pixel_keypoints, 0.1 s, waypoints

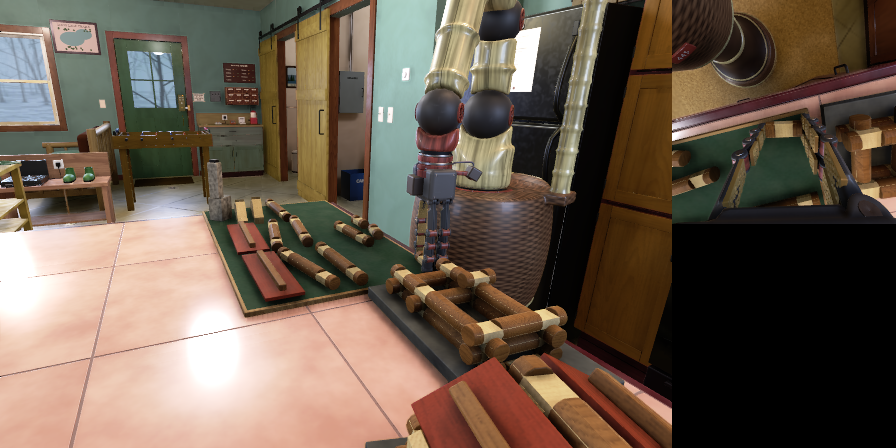R 182 63 799, -2 96 29, 20 29 -94, 54. Camera 331, 1 -95 -30

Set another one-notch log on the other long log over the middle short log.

R595442484584522482597539491
